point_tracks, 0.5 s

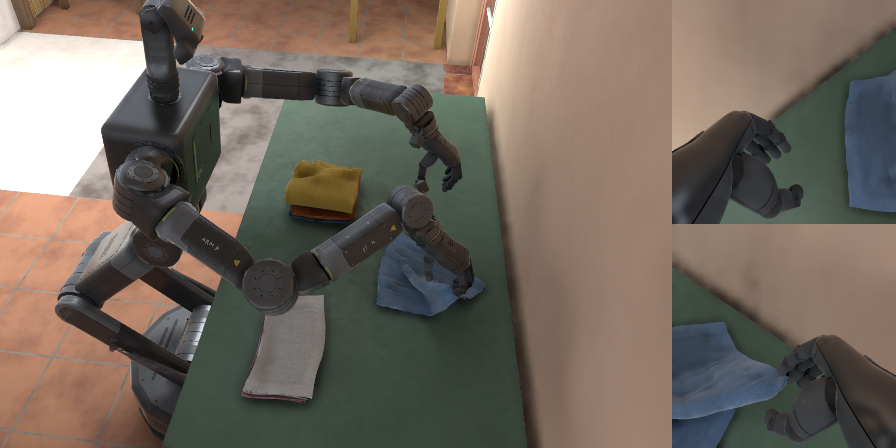R 230 118 1253, -8 73 68, 98 18 -8, 41, tips 15 19 124, 21 75 126, 4 74 125, -12 75 122, -28 77 109. L 242 -99 1435, -15 71 69, -98 -20 -1, 40, tips 15 -19 124, 21 -74 125, 4 -75 125, -12 -74 121, -28 -76 109. Base. Camera 1878, 2 -73 -68
0: (454.9, 238.4, 1.171)
1: (428.4, 275.4, 1.255)
2: (456.7, 280.8, 1.251)
3: (0.015, 0.019, 0.124)
4: (0.021, 0.075, 0.126)
5: (0.004, 0.074, 0.125)
6: (-0.012, 0.075, 0.122)
7: (-0.028, 0.077, 0.109)
10: (447.5, 143.2, 1.353)
11: (421.5, 180.1, 1.435)
12: (445.6, 185.0, 1.436)
13: (0.015, -0.019, 0.124)
14: (0.021, -0.074, 0.125)
15: (0.004, -0.075, 0.125)
16: (-0.012, -0.074, 0.121)
17: (-0.028, -0.076, 0.109)
base: (0.000, 0.000, 0.000)

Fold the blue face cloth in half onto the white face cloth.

0: (460.5, 271.5, 1.177)
1: (439.7, 306.4, 1.265)
2: (467.8, 313.4, 1.249)
4: (0.021, 0.075, 0.125)
5: (0.004, 0.073, 0.125)
6: (-0.012, 0.074, 0.122)
7: (-0.028, 0.076, 0.109)
10: (447.5, 143.2, 1.353)
11: (421.5, 180.1, 1.435)
12: (445.6, 185.1, 1.436)
15: (0.003, -0.076, 0.125)
17: (-0.028, -0.077, 0.109)
